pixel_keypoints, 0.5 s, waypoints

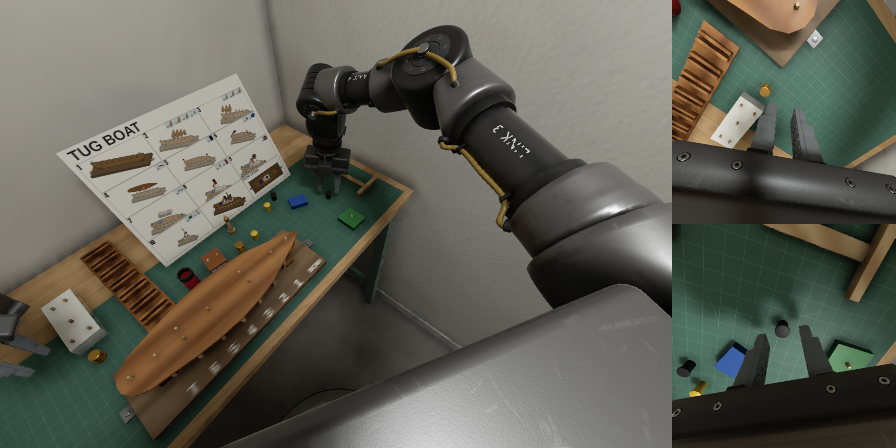R -21 -103 782, 0 61 79, 99 13 -10, 36. L -439 194 401, 0 61 79, -19 78 -60, 18. Base. Camera 598, 0 -61 -79

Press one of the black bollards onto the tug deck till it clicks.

R491405535 L119663500 B500500500
